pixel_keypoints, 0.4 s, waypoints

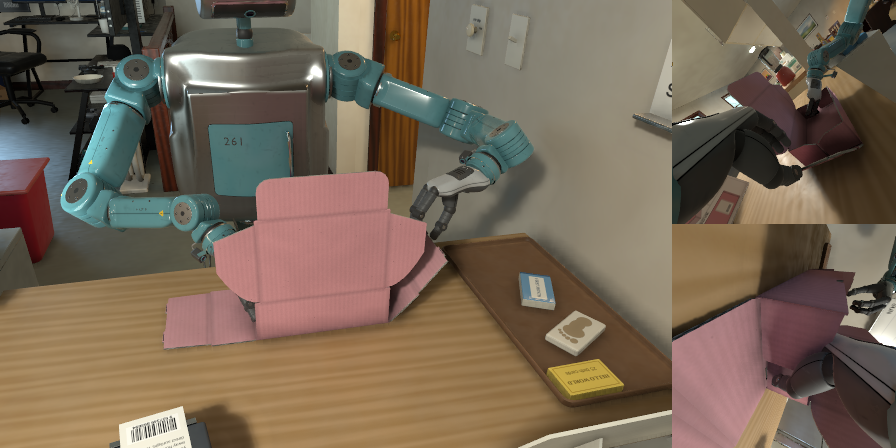R -138 157 906, 10 90 -43, 98 -3 17, 0, tips 18 46 123, 23 58 124, 4 56 124. L 166 13 955, -33 91 24, 78 12 62, 33, tips 16 -24 124, 21 -72 125, 4 -72 125. Base. Camera 593, 1 -88 -47

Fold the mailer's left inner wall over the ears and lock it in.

R418543504414637503426636503t502530483i497482492m501490495 L652449562630538543612525540t499502500i500500500m500500501 B500500500
